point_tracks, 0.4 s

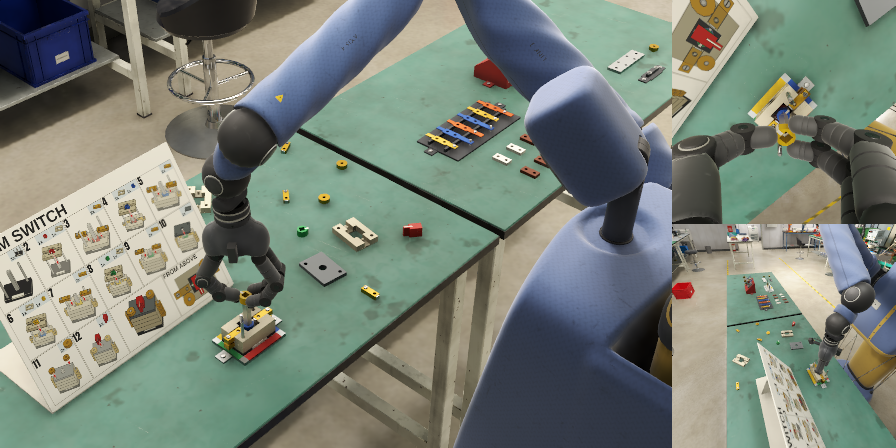R -158 131 1679, 5 80 60, 100 -2 -6, 9, tips 0 -18 158, 15 14 160, -15 14 160. Base. Camera 1236, 0 -79 -62
0: (235.8, 244.2, 1.606)
1: (235.5, 298.5, 1.680)
2: (252.2, 298.2, 1.678)
3: (0.000, -0.018, 0.158)
4: (0.015, 0.014, 0.160)
5: (-0.015, 0.014, 0.160)
base: (0.000, 0.000, 0.000)

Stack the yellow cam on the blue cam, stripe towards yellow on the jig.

0: (236.5, 247.0, 1.611)
1: (239.3, 301.0, 1.684)
2: (250.7, 300.7, 1.682)
3: (0.000, -0.014, 0.157)
4: (0.015, 0.010, 0.158)
5: (-0.015, 0.009, 0.157)
